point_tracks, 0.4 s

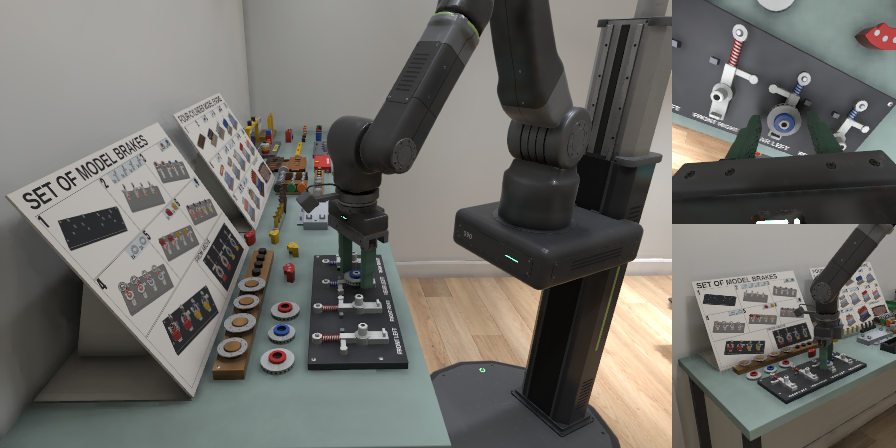R 35 83 756, 1 92 39, -52 -33 79, 54. Base. Camera 405, 0 -92 -38
0: (356.0, 205.7, 0.709)
1: (367.6, 280.7, 0.727)
2: (343.9, 262.8, 0.785)
base: (0.000, 0.000, 0.000)

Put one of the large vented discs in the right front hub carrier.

0: (331.1, 190.0, 0.676)
1: (343.7, 269.1, 0.693)
2: (320.7, 251.3, 0.751)
